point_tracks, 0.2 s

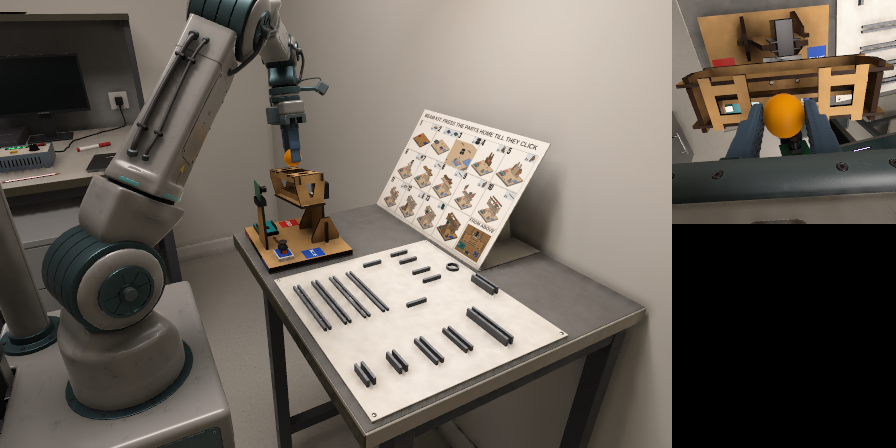R -99 -155 1008, 10 96 25, 40 19 -90, 36. Base. Camera 1370, -1 -90 -43
0: (285.1, 101.3, 0.978)
1: (288.0, 154.8, 1.033)
2: (295.5, 156.1, 0.983)
base: (0.000, 0.000, 0.000)

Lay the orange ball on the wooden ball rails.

0: (285.4, 102.0, 0.978)
1: (288.3, 155.4, 1.034)
2: (295.8, 156.9, 0.984)
